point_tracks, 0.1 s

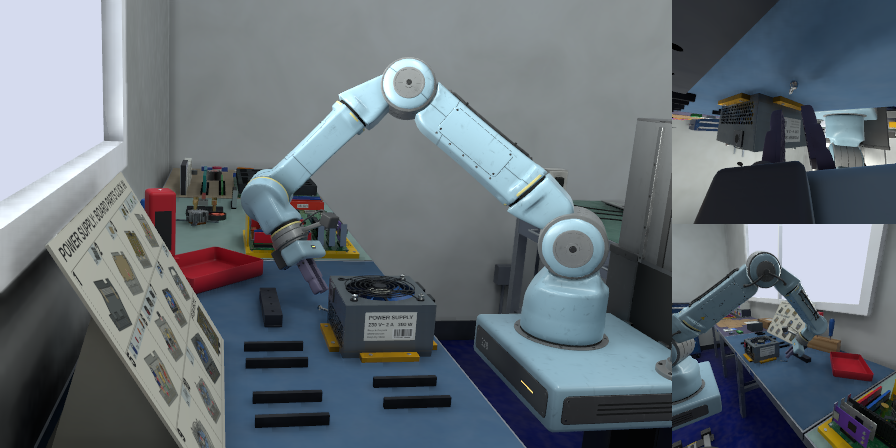R -35 112 1193, 48 85 -21, 36 2 93, 18. Base. Camera 411, 6 -98 -21
0: (284.6, 228.5, 1.217)
1: (311.5, 286.2, 1.175)
2: (319.6, 284.9, 1.210)
base: (0.000, 0.000, 0.000)

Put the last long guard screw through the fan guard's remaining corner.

0: (282.2, 231.8, 1.220)
1: (309.5, 288.9, 1.176)
2: (320.1, 286.0, 1.210)
